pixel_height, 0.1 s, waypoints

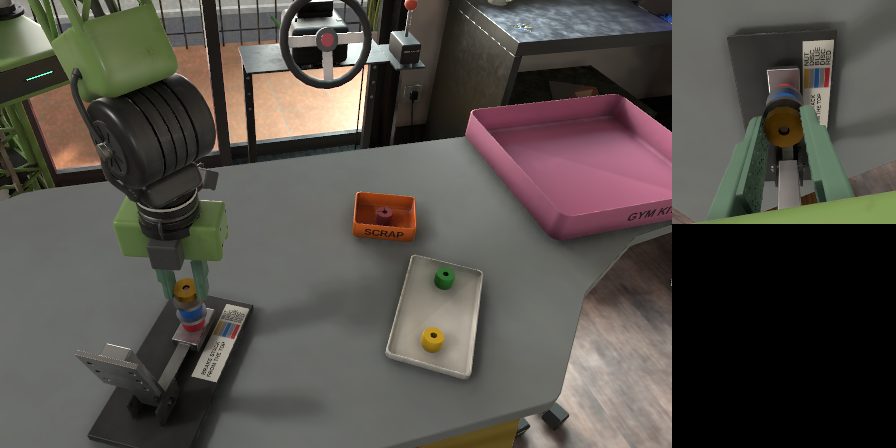R -161 520 426, 0 100 0, 100 0 -2, 29. Base. Camera 613, 3 67 74, 100 -5 0

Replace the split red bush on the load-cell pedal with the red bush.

R186293093499576500471 B500500500
